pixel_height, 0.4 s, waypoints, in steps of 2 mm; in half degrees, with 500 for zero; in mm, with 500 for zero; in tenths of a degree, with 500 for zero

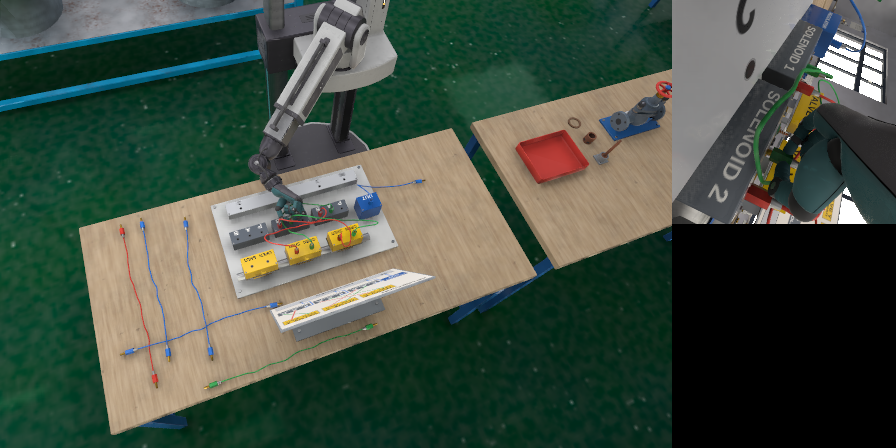R -31 1394 669, 2 34 -94, 100 -1 2, 0, tips 18 37 104, 19 59 103, 6 33 79, -8 29 71, -17 30 63. Base. Camera 2276, 8 90 43, 100 -9 0

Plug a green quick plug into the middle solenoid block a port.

R290221447500500500501t503518488i504484489m500499495r500499495l501500496 B500500500
